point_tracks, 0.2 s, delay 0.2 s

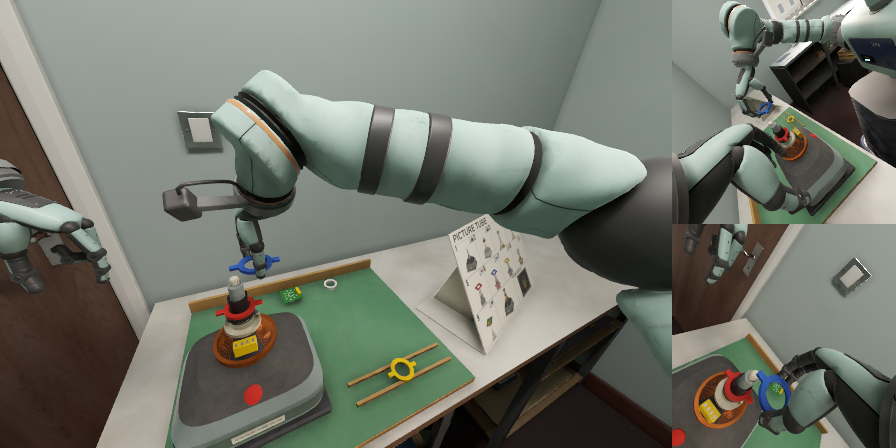R -119 54 331, -2 92 39, -51 -34 79, 41, tips 13 11 105, 20 65 105, 5 65 106. L -325 68 273, 4 97 25, -96 11 -27, 33, tips 13 -8 104, 12 -71 105, 5 -37 62. Base. Head -2 7. Camera 1264, 1 -91 -41
0: (243.2, 178.8, 0.284)
1: (259.5, 270.3, 0.307)
2: (250.0, 250.7, 0.355)
3: (0.013, 0.011, 0.105)
4: (0.020, 0.065, 0.105)
5: (0.005, 0.065, 0.106)
10: (29.8, 178.5, 0.242)
11: (39.3, 282.8, 0.265)
12: (95.4, 274.9, 0.280)
13: (0.013, -0.008, 0.104)
14: (0.012, -0.071, 0.105)
15: (0.005, -0.037, 0.062)
base: (0.000, 0.000, 0.000)
head: (-0.037, 0.128)

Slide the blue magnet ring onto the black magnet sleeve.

0: (216.2, 187.7, 0.288)
1: (233.2, 274.4, 0.318)
2: (228.7, 258.8, 0.354)
3: (0.013, 0.025, 0.103)
4: (0.019, 0.057, 0.104)
5: (0.006, 0.057, 0.104)
10: (29.4, 178.6, 0.242)
11: (38.9, 282.9, 0.265)
12: (95.5, 274.9, 0.280)
13: (0.013, -0.007, 0.104)
14: (0.013, -0.071, 0.105)
head: (-0.036, 0.130)
